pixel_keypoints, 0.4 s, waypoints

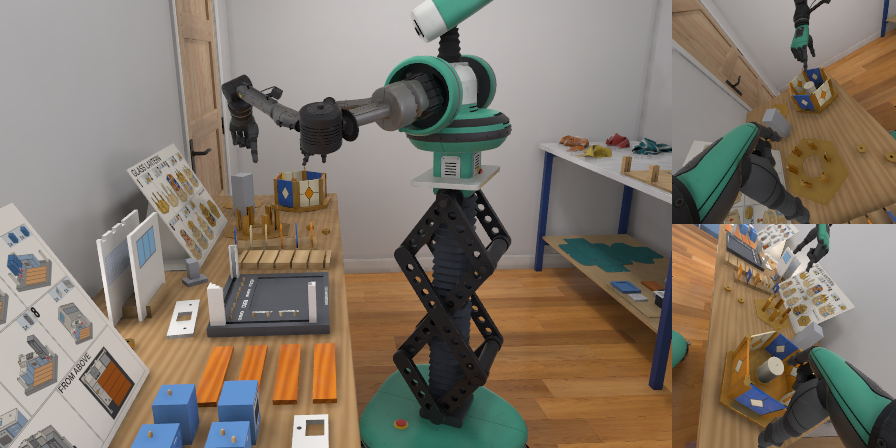R -80 -231 1994, -4 97 25, -59 18 -79, 72, tips 16 -12 123, 15 106 124, 6 44 74, -10 41 66, -22 39 60. L -235 -197 1554, 12 95 29, 17 27 -95, 72, tips 15 12 123, 15 -105 124, 6 -44 74, -10 -40 66, -21 -39 60. Base. Camera 513, -2 -96 -30

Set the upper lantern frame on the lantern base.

R479357500486404502469407498t500500501i500500500m500500500r500500500l500500500 L409341510413407509416399509t500500500i500500500m500500500r500500500l500500500 B500500500
